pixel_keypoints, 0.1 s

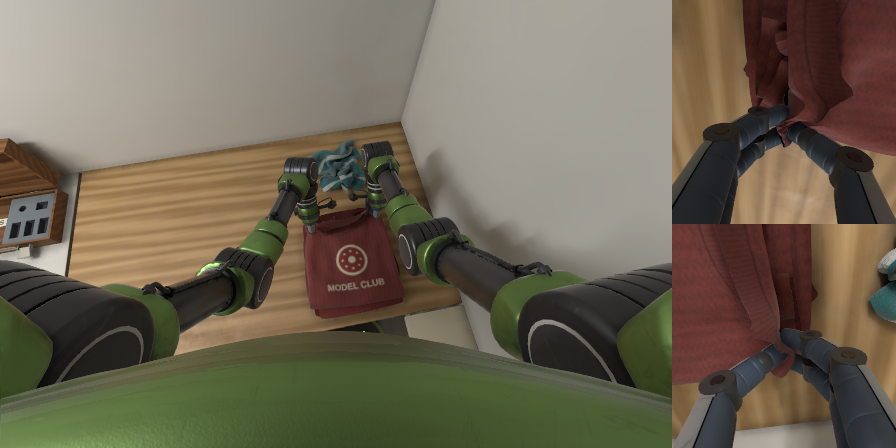R 122 -48 1023, -1 33 94, -17 -93 32, 0, tips 0 -5 146, 12 5 147, -12 6 147. L -82 -4 1004, 0 32 95, 16 93 -32, 0, tips 0 7 146, 12 -3 147, -12 -6 147. Base. Head 0 68. Camera 1026, 0 -37 -93

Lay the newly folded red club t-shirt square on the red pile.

R539457511t500530480i500477486m500475486 L471479510475505508474492511t500470481i500524486m500523487 E499500
